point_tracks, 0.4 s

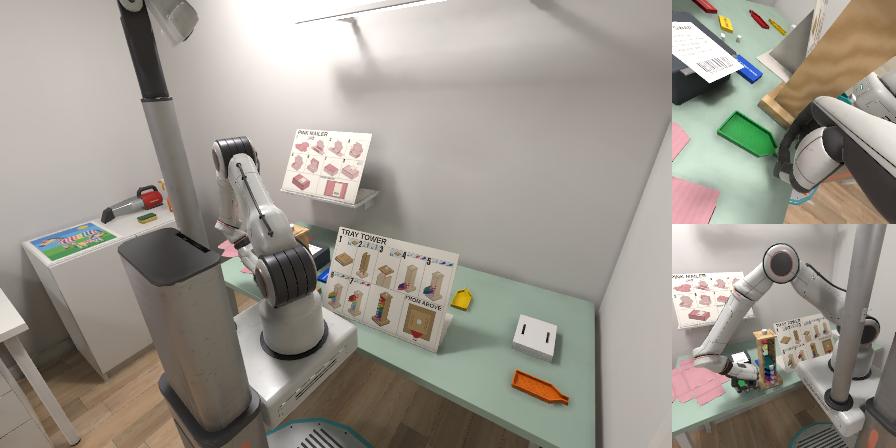R -262 248 1261, 6 90 43, 86 17 -48, 0, tips 24 56 153, 27 73 155, 9 62 97, -14 58 86, -30 57 78. Base. Camera 1561, -5 -91 -42
0: (264.3, 259.8, 1.210)
1: (267.0, 285.0, 1.266)
2: (270.8, 286.3, 1.256)
3: (0.024, 0.056, 0.153)
4: (0.027, 0.073, 0.155)
5: (0.009, 0.062, 0.097)
6: (-0.014, 0.058, 0.086)
7: (-0.030, 0.057, 0.078)
base: (0.000, 0.000, 0.000)

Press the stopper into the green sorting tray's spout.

0: (265.0, 263.6, 1.218)
1: (267.4, 288.6, 1.273)
2: (271.4, 289.9, 1.264)
3: (0.029, 0.085, 0.136)
4: (0.032, 0.048, 0.138)
5: (0.009, 0.062, 0.092)
6: (-0.014, 0.059, 0.082)
7: (-0.030, 0.058, 0.075)
